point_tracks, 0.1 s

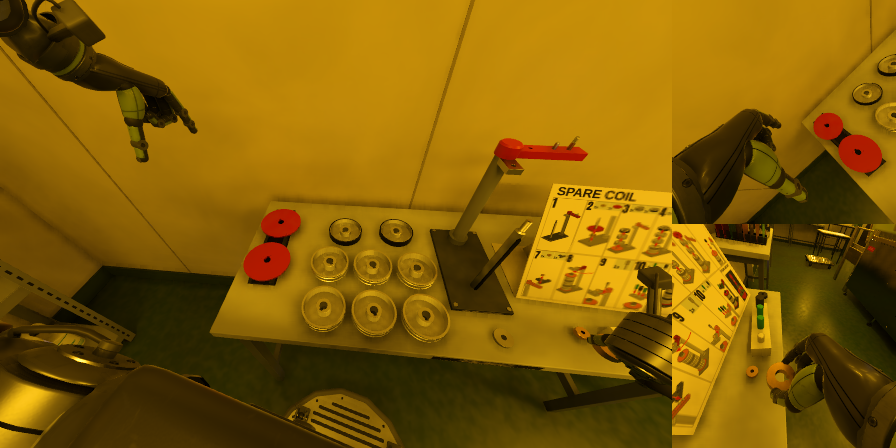R 530 236 428, 19 33 92, 90 31 -30, 24, tips 14 20 124, 15 73 125, 6 45 62, -10 43 56, -22 41 51. L -308 -156 415, 0 70 71, -30 68 -67, 71, tips 15 12 123, 15 -105 124, 6 -43 74, -10 -40 66, -21 -39 60. Base. Head 17 45. Camera 567, 0 -70 -71
0: (693.5, 361.3, 0.317)
1: (598.2, 341.0, 0.434)
2: (627.4, 351.9, 0.421)
3: (0.014, 0.020, 0.124)
4: (0.015, 0.073, 0.125)
5: (0.006, 0.045, 0.062)
6: (-0.010, 0.043, 0.056)
7: (-0.022, 0.041, 0.051)
10: (125.8, 60.2, 0.330)
11: (147.5, 150.5, 0.385)
12: (186.9, 129.3, 0.446)
13: (0.015, 0.012, 0.123)
14: (0.015, -0.105, 0.124)
15: (0.006, -0.043, 0.074)
16: (-0.010, -0.040, 0.066)
17: (-0.021, -0.039, 0.060)
base: (0.000, 0.000, 0.000)
head: (0.301, 0.792)

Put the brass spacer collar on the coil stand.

0: (691.6, 359.8, 0.316)
1: (601.7, 341.7, 0.431)
2: (620.8, 348.7, 0.423)
3: (0.019, 0.048, 0.116)
4: (0.019, 0.046, 0.117)
6: (-0.010, 0.043, 0.055)
7: (-0.021, 0.041, 0.051)
10: (123.9, 61.7, 0.332)
11: (145.9, 151.3, 0.387)
12: (185.5, 130.0, 0.449)
14: (0.015, -0.106, 0.124)
17: (-0.022, -0.039, 0.060)
